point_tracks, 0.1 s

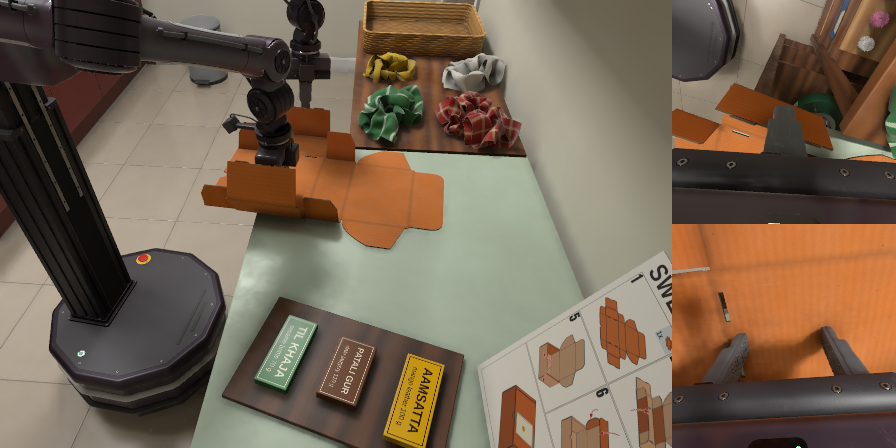R -120 -69 996, -2 74 68, 18 -66 72, 75. L -74 -281 1145, -4 82 57, 99 -4 13, 0. Base. Camera 641, 1 -74 -68
0: (273.3, 140.9, 0.915)
1: (271.0, 204.3, 0.962)
2: (283.4, 176.3, 1.031)
10: (304.5, 54.8, 1.077)
11: (308.5, 105.8, 1.147)
12: (300.2, 105.9, 1.144)
base: (0.000, 0.000, 0.000)

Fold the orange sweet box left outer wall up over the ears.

0: (273.4, 146.0, 0.921)
1: (270.8, 208.8, 0.968)
2: (283.2, 180.7, 1.037)
10: (300.1, 63.4, 1.045)
11: (306.1, 112.6, 1.126)
12: (297.4, 113.0, 1.123)
